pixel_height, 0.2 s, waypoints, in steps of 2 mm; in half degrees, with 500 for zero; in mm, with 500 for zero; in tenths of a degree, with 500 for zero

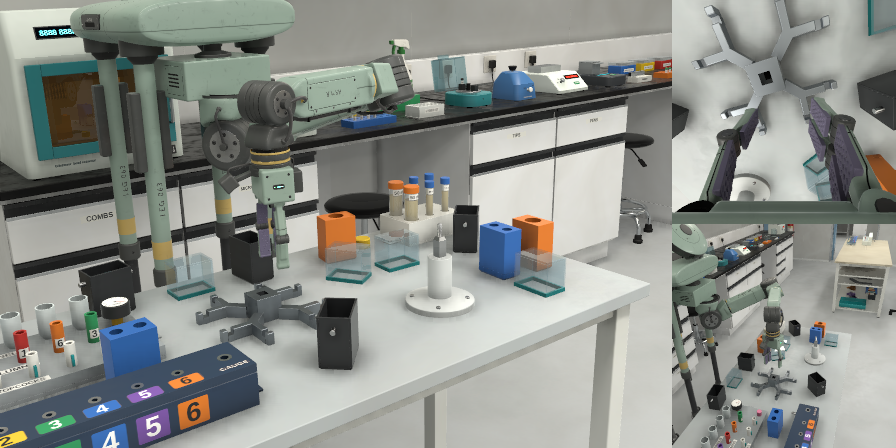R -113 401 1173, 0 100 1, -32 -1 95, 58. Base. Camera 1302, -1 29 96, 100 4 0

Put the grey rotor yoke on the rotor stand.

R263265443499474500500
